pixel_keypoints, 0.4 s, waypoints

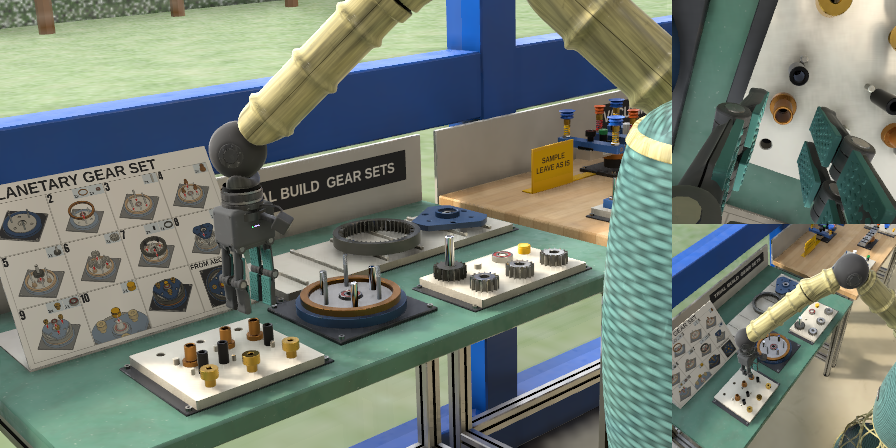R -133 111 1519, 6 96 28, -72 23 -65, 36. Camera 615, -6 -96 -28

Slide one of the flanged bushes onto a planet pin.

R409494501429597501401612501
